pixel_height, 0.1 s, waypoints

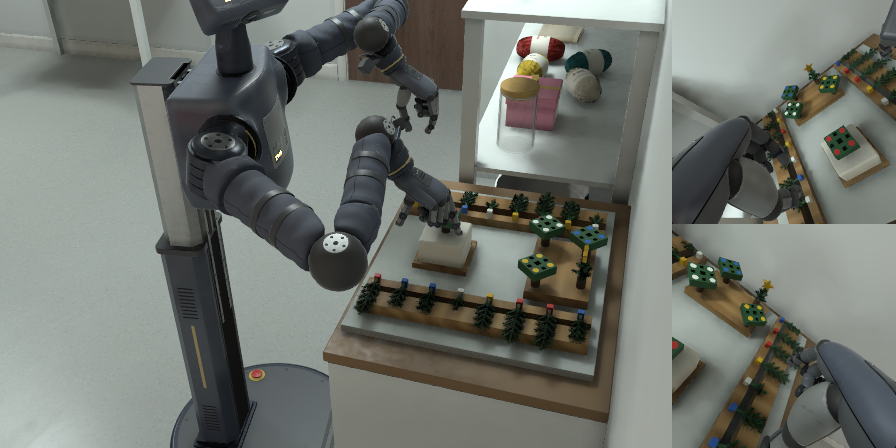R 136 886 1284, -1 100 1, 94 2 -33, 72, tips 15 -12 123, 16 105 124, 6 43 75, -10 40 66, -21 39 60. L 136 797 1532, 1 100 0, -95 1 33, 15, tips 15 -26 124, 15 -68 125, 6 -44 75, -10 -40 66, -22 -39 60. Base. Camera 1100, -3 56 83, 100 5 0

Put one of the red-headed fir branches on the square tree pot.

R428224213499500499499t500500500i500500500m500500500r500500500l500500500 L418126303500500500501t500501500i500500500m500500500r500500499l500500500 B500500500
